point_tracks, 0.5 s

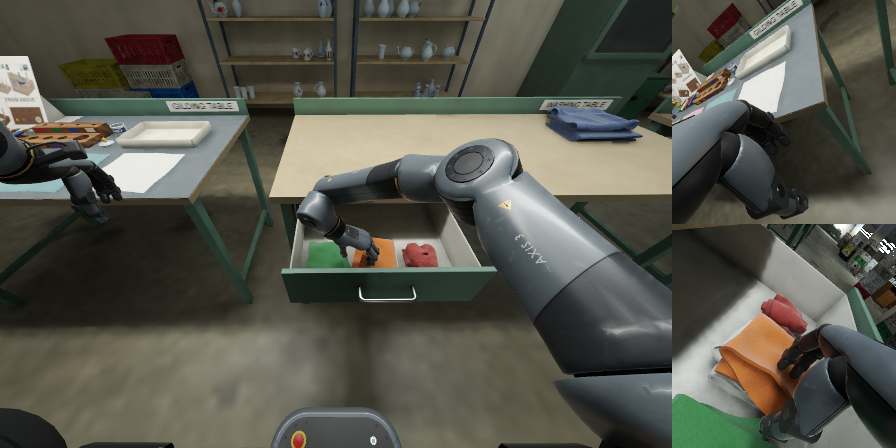R 64 92 682, 5 68 73, 100 1 -9, 55, tips 17 11 124, 27 82 125, 6 82 124, -16 82 121. L -469 -37 457, -1 70 71, 44 64 -63, 54, tips 17 -11 124, 27 -82 125, 6 -82 125, -16 -82 121. Base. Head 0 45. Camera 1237, 0 -71 -71
0: (356.6, 226.7, 0.595)
1: (343.7, 252.8, 0.686)
2: (368.3, 253.5, 0.679)
3: (0.017, 0.011, 0.124)
4: (0.027, 0.082, 0.125)
5: (0.006, 0.082, 0.124)
6: (-0.016, 0.082, 0.121)
10: (53.4, 149.7, 0.372)
11: (101.6, 216.0, 0.434)
12: (109.1, 194.5, 0.481)
13: (0.017, -0.011, 0.124)
14: (0.027, -0.082, 0.125)
15: (0.006, -0.082, 0.125)
16: (-0.016, -0.082, 0.121)
base: (0.000, 0.000, 0.000)
head: (0.002, 0.787)

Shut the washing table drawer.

0: (354.2, 225.8, 0.594)
1: (340.6, 251.9, 0.684)
2: (365.3, 252.9, 0.679)
4: (0.027, 0.083, 0.125)
10: (53.2, 149.7, 0.372)
11: (101.3, 216.1, 0.434)
12: (108.9, 194.5, 0.481)
15: (0.006, -0.083, 0.125)
16: (-0.015, -0.082, 0.121)
